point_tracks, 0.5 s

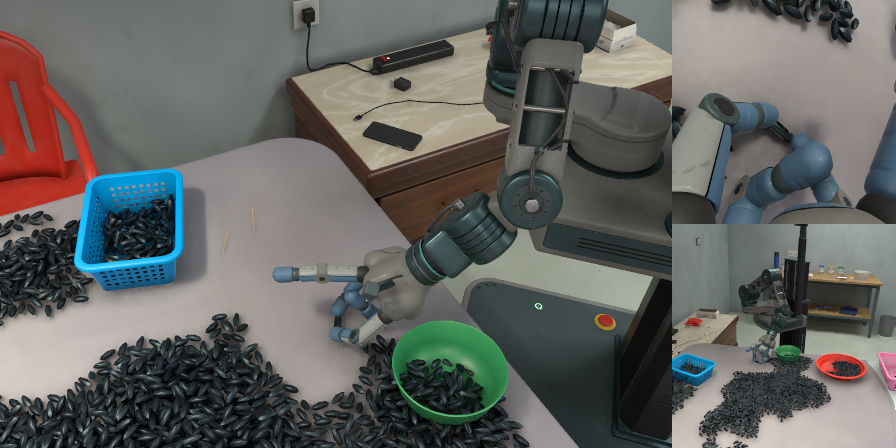R 6 141 979, -67 52 53, 5 -69 73, 24, tips 0 -20 158, 124 0 138, 0 22 158, 24 0 99. Camera 1488, 0 -73 -68
0: (398.1, 280.2, 0.915)
1: (338.6, 331.1, 0.963)
2: (339.8, 307.5, 0.995)
3: (0.000, -0.020, 0.158)
4: (0.124, 0.000, 0.138)
5: (0.000, 0.022, 0.158)
6: (0.024, 0.000, 0.099)

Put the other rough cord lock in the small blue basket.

0: (398.1, 280.3, 0.915)
1: (338.8, 326.5, 0.969)
2: (339.6, 311.8, 0.989)
3: (0.000, -0.018, 0.157)
5: (0.000, 0.015, 0.156)
